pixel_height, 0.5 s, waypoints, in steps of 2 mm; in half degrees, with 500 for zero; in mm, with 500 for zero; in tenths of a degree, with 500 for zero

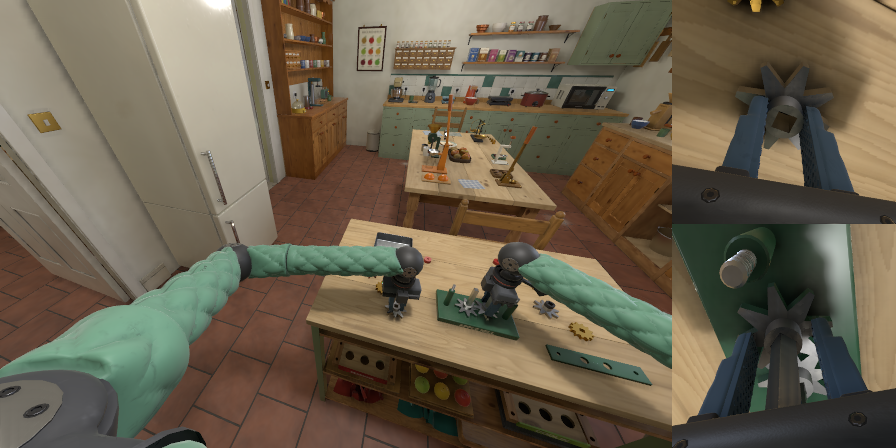R 480 639 438, 0 100 0, -29 0 -96, 40. L 199 672 460, 0 100 0, 99 0 -12, 25. Base. Camera 1499, 0 58 81, 100 0 0

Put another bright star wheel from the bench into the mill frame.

R500287474500500500500 L418285465500500500475 B500500500
